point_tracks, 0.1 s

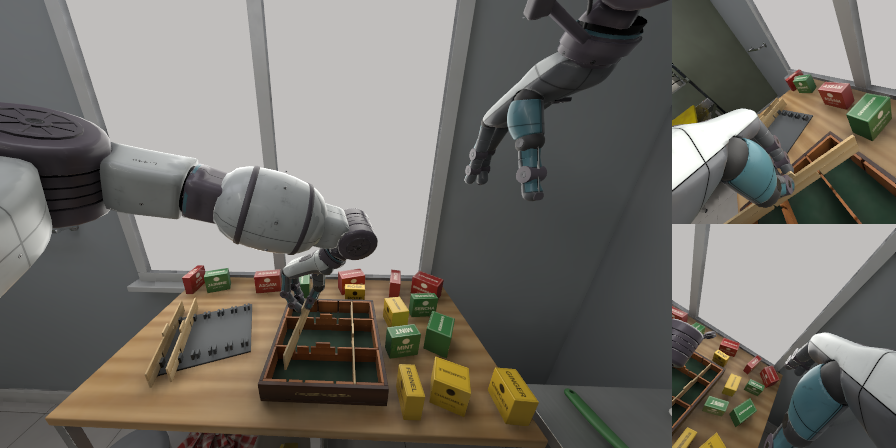R 270 -72 372, 0 94 33, 4 -33 94, 119, tips 21 -14 152, 30 130 154, 6 130 155. L -84 204 584, -6 93 35, 97 14 -19, 0, tips 22 -46 153, 29 -66 154, 6 -65 154. Base. Head 2 20. Camera 1444, 0 -94 -34
0: (517.3, 98.1, 0.332)
1: (530.7, 187.5, 0.306)
2: (474.8, 174.3, 0.437)
3: (0.021, -0.014, 0.152)
4: (0.030, 0.130, 0.154)
5: (0.006, 0.130, 0.155)
10: (303.5, 260.9, 0.542)
11: (306.5, 301.8, 0.582)
12: (299.3, 300.2, 0.586)
13: (0.022, -0.046, 0.153)
14: (0.029, -0.066, 0.154)
15: (0.006, -0.065, 0.154)
base: (0.000, 0.000, 0.000)
head: (0.038, 0.344)

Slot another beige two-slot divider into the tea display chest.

0: (517.3, 98.1, 0.332)
1: (530.3, 187.5, 0.307)
2: (474.6, 174.2, 0.437)
10: (311.5, 263.6, 0.547)
11: (313.7, 304.3, 0.586)
12: (306.2, 303.5, 0.587)
13: (0.023, -0.059, 0.149)
14: (0.030, -0.058, 0.151)
15: (0.006, -0.060, 0.152)
